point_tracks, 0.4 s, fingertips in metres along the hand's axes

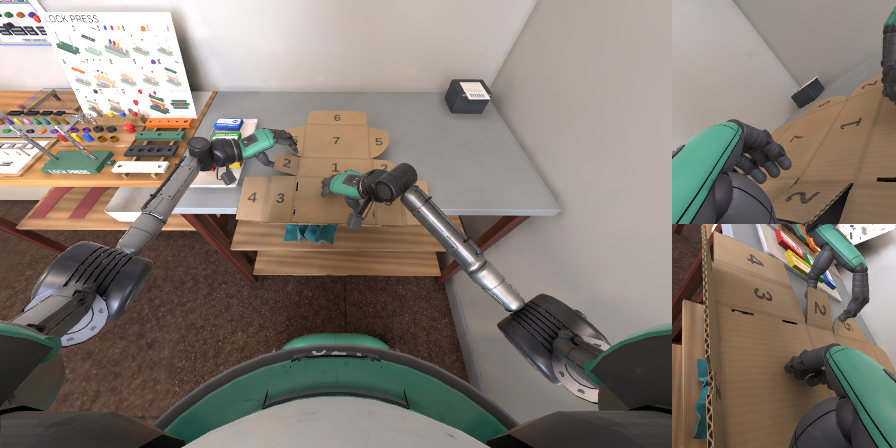R 15 -53 613, -2 37 93, -79 -57 21, 96, tips 15 -11 123, 21 106 124, 4 107 125, -13 107 122, -28 104 102. L -145 -196 666, 51 16 84, -67 68 28, 47, tips 15 -15 124, 21 -77 125, 4 -78 126, -12 -78 122, -27 -80 109. Base. Head 0 52. Camera 1306, 0 -53 -85
0: (342.9, 179.4, 0.502)
1: (357.9, 215.5, 0.601)
2: (324.0, 192.1, 0.626)
3 thumb: (0.015, -0.011, 0.123)
4 index: (0.021, 0.106, 0.124)
5 middle: (0.004, 0.107, 0.125)
6 ring: (-0.013, 0.107, 0.122)
7 little: (-0.028, 0.104, 0.102)
10: (253.0, 137.5, 0.565)
11: (279.4, 165.4, 0.675)
12: (293.3, 148.1, 0.656)
13 thumb: (0.015, -0.015, 0.124)
14 index: (0.021, -0.077, 0.125)
15 middle: (0.004, -0.078, 0.126)
16 ring: (-0.012, -0.078, 0.122)
17 little: (-0.027, -0.080, 0.109)
base: (0.000, 0.000, 0.000)
head: (-0.001, 0.907)

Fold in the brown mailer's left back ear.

0: (337.9, 172.3, 0.525)
1: (357.7, 214.3, 0.601)
2: (324.4, 196.0, 0.646)
3 thumb: (0.016, -0.009, 0.123)
4 index: (0.021, 0.105, 0.124)
5 middle: (0.005, 0.106, 0.125)
6 ring: (-0.012, 0.106, 0.122)
7 little: (-0.029, 0.104, 0.103)
10: (275.5, 122.2, 0.545)
11: (292.5, 158.9, 0.653)
12: (310.9, 144.9, 0.641)
13 thumb: (0.015, -0.016, 0.124)
16 ring: (-0.012, -0.079, 0.122)
head: (-0.003, 0.905)
